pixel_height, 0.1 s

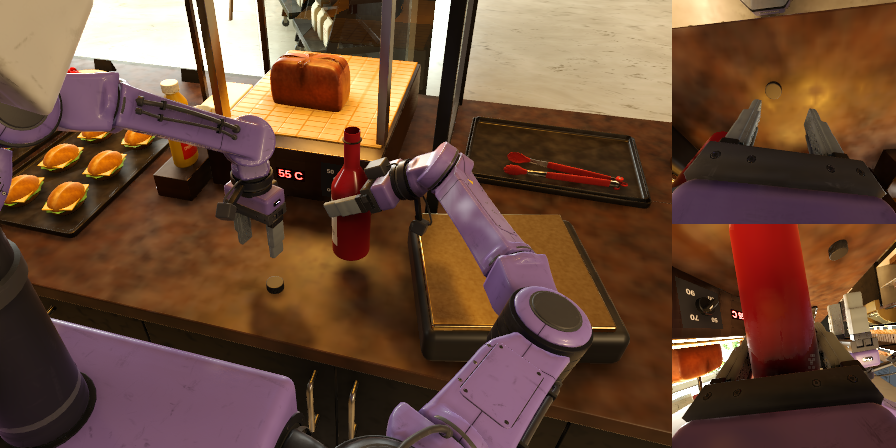R 6 565 776, -79 50 37, -42 -1 -91, 78. L -145 617 709, -1 100 0, -85 0 53, 62. Camera 728, -1 63 78, 100 1 0

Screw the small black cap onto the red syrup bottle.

R362197168501498501490 L270258071501502499500
